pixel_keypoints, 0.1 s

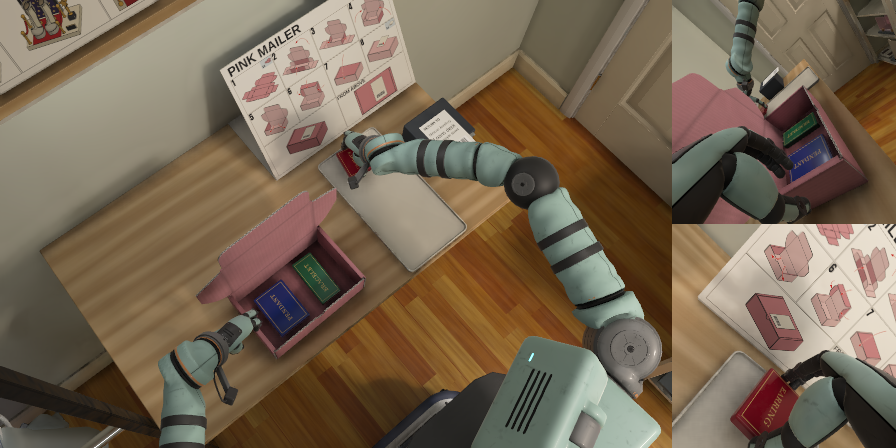R 42 -143 1474, 0 37 93, -49 -81 32, 65, tips 13 3 105, 17 81 107, 3 80 105. L -169 214 1255, 6 29 96, -55 81 -21, 32, tips 13 -17 105, 18 -61 106, 4 -61 105. Base. Camera 2222, 0 -37 -93

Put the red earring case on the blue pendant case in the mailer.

R521354471528415475511377472t500519499i500491502m500489500 L398653500402685499420647500t500500500i500500500m500500500 B500500500
